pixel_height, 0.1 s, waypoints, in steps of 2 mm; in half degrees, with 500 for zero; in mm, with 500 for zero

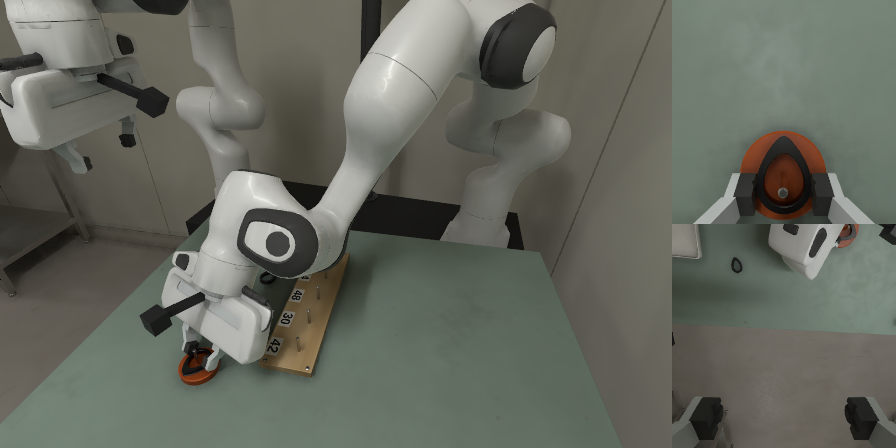R -321 174 469, 0 100 0, -16 0 -99, 80. L -209 449 346, -33 83 -46, -81 0 58, 34. Camera 1327, -1 54 84, 100 1 0

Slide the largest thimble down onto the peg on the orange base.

R105148577 L200352439500499500540
